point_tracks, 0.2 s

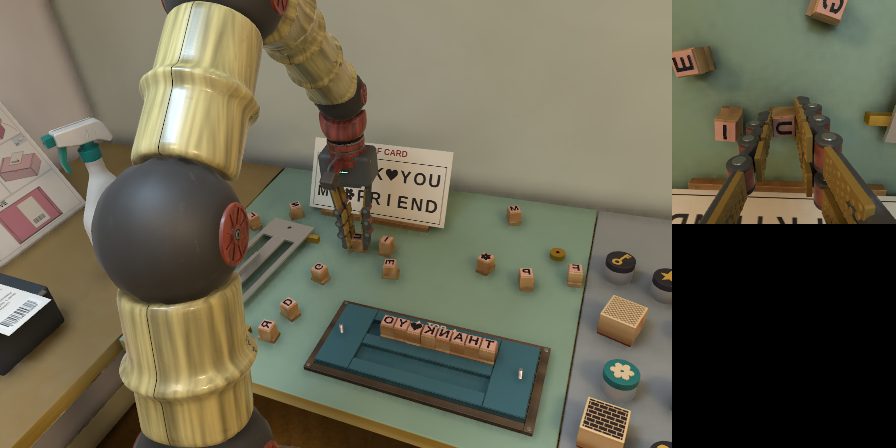R 39 20 1076, 12 81 57, -93 -11 35, 21. Base. Camera 675, -11 -81 -57
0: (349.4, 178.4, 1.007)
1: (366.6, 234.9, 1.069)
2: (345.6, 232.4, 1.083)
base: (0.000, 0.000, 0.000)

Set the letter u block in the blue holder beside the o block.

0: (348.6, 168.1, 0.993)
1: (364.8, 226.2, 1.054)
2: (345.4, 223.2, 1.069)
